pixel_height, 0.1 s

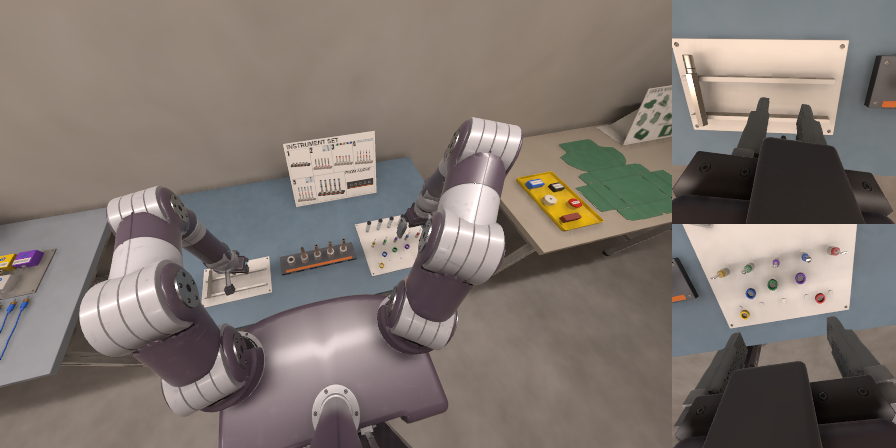R 282 702 422, 0 100 -1, 97 0 24, 94. L -357 798 308, -9 98 18, 99 8 6, 34. Base. Camera 890, 0 84 54, 100 0 0

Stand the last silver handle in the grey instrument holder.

R412230188 L233270093492497497500 B500500500
